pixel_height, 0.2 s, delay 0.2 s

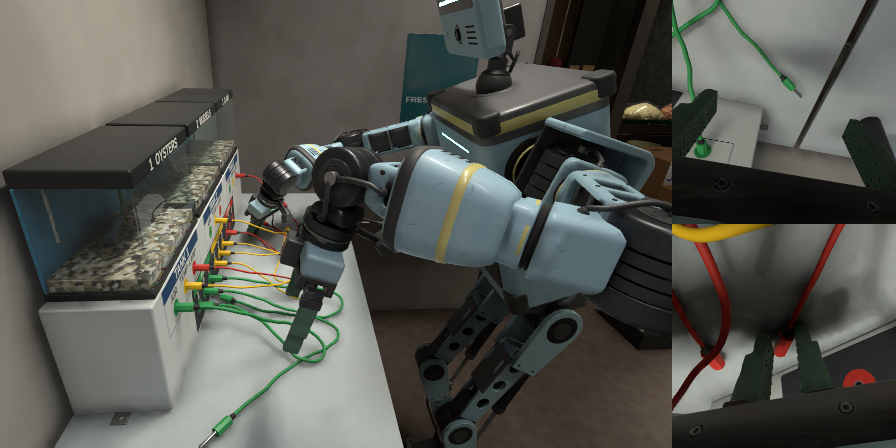R -231 527 1074, -43 87 24, -46 2 -89, 21. L -48 346 448, -33 94 -3, 8 -1 -100, 110. Base. Camera 545, 1 42 91, 100 -3 0

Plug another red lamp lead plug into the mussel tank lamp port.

R250228017500503500497 L293312198 B500500500
